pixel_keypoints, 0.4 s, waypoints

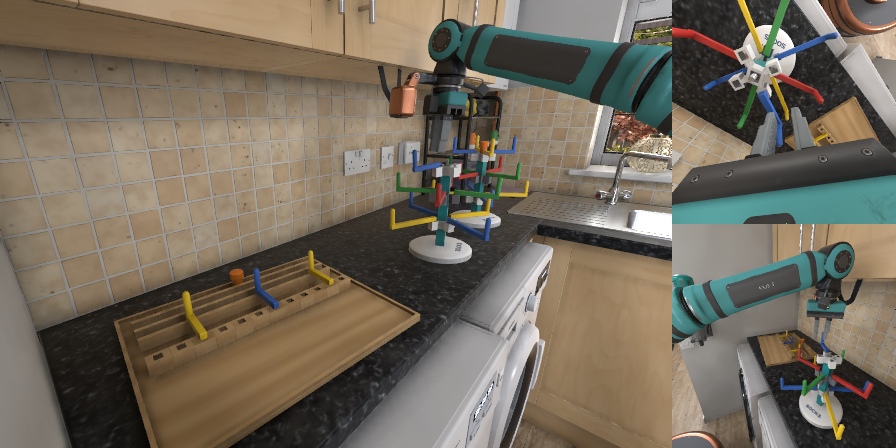R 247 -188 772, -6 95 30, 23 30 -92, 22. Base. Camera 363, -2 -95 -31

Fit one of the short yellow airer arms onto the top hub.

R570349395566431407565436402 B500500500
